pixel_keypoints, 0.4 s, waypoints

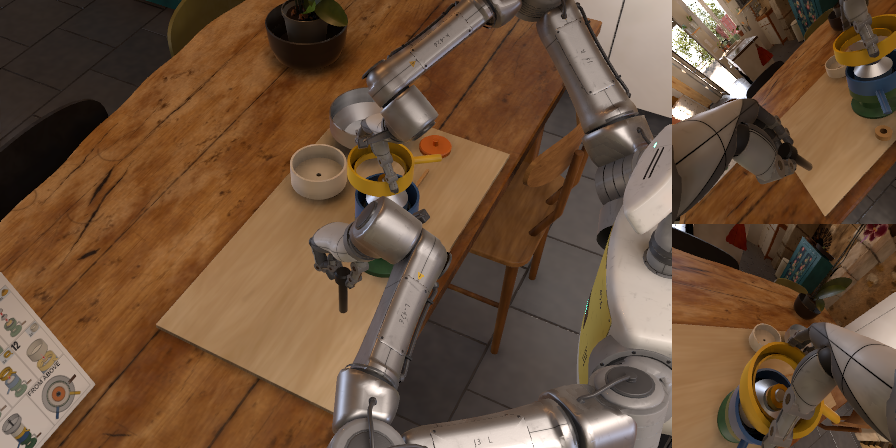R 77 -117 1662, 0 69 73, -32 -69 65, 104, tips 7 -27 125, 25 115 132, 6 118 131, -11 115 131. L 10 85 1427, 2 69 72, 71 50 -49, 20, tips 15 -31 134, 26 -67 136, 7 -66 135, -11 -47 60. Base. Camera 1396, -1 -69 -72

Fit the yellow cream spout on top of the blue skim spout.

R547356511555456509536395510t494516505i499485504m501493501r501490502 L503501500509579503500567498t495479494i498510497m499510496r500501500 B500500500
